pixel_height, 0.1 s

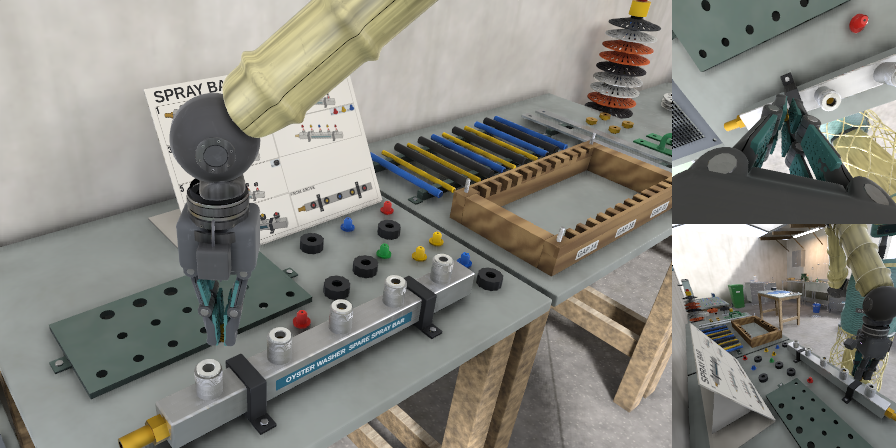R -102 479 557, 0 100 0, 100 0 0, 6. Base. Camera 613, 3 52 85, 100 -6 0

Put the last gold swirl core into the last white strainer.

R220324135500500500494 B500500500
